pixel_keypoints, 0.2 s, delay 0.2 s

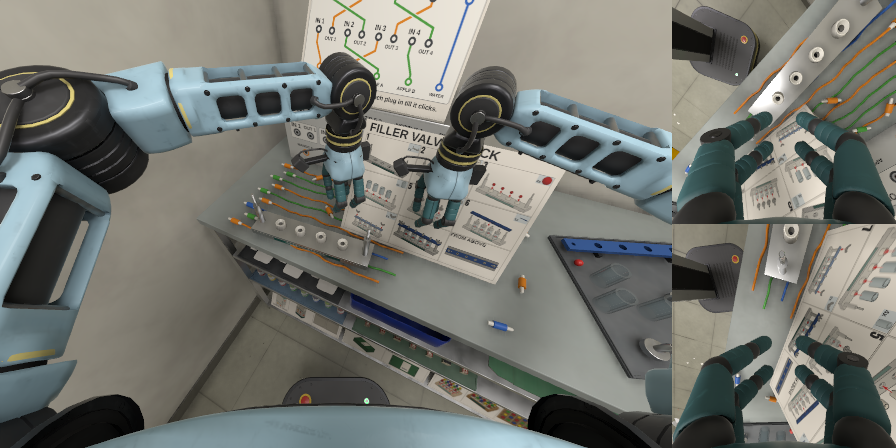R 185 -19 469, -1 61 79, 10 -79 61, 24, tips 19 -20 131, 19 20 131, -19 20 131, -19 -20 131. L 12 -55 495, -1 61 79, -35 -74 57, 24, tips 19 20 131, 19 -20 131, -19 -20 131, -19 20 131. Base. Head 0 52. Camera 552, 0 -61 -79

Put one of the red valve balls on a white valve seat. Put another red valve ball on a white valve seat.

R612414502591495505588474497t500500500i500500500m500500500r500499500 L512390492506454489513472498t500499500i500500500m500500500r500500500 B500500500
